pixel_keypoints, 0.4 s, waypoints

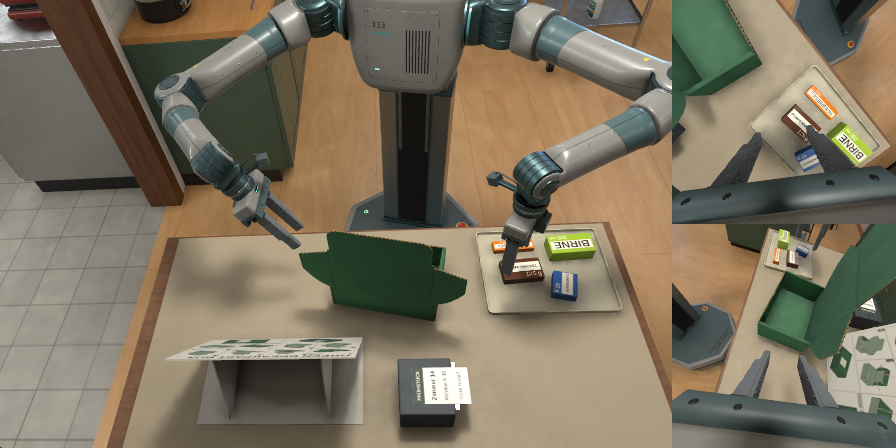R -95 24 1242, 64 59 50, -6 68 -73, 51. L 405 70 1196, 10 62 77, 58 -67 47, 81. Base. Camera 1138, -10 -63 -77

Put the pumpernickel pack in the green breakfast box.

R423467500461499499457530499 L694497532682519535688572524 B500500500
